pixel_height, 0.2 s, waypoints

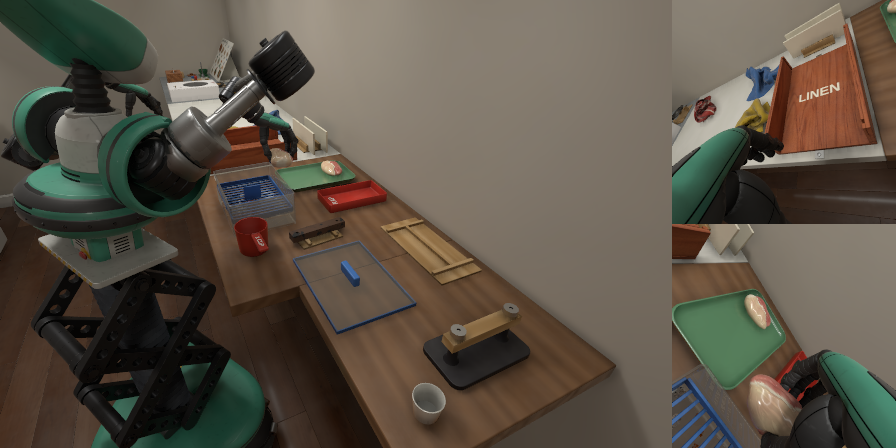R -167 408 1043, 16 97 -18, 77 -1 64, 41, tips 16 16 124, 21 72 125, 4 73 125, -13 70 122, -28 68 109. L -649 358 1244, 0 100 0, -58 0 -81, 96, tips 15 12 123, 21 -106 124, 4 -106 125, -13 -107 122, -28 -104 102. Base. Camera 560, 0 53 85, 100 0 0

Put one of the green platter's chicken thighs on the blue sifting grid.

R270160153499526500485t500512498i500495499m500496499r500497499l500501500 L144118202 B500500500
